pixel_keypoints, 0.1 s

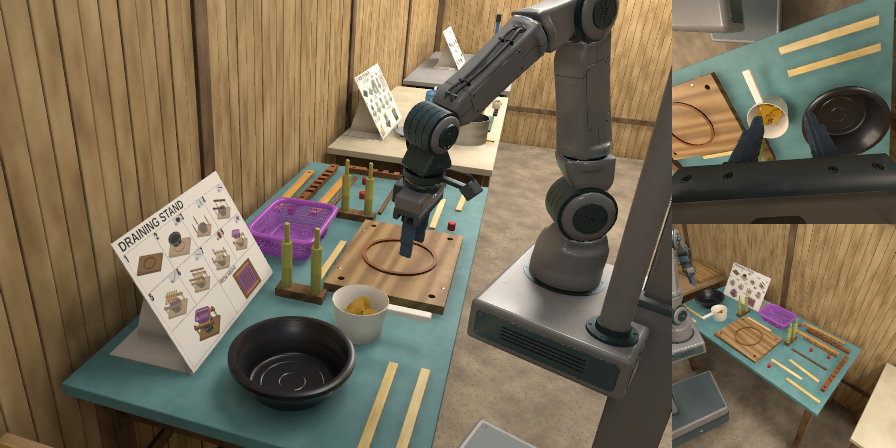R 138 33 1034, -6 83 56, -51 45 -73, 46. Base. Camera 771, 4 -90 -43

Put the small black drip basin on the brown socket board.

R565492466558546484545586482 B500500500
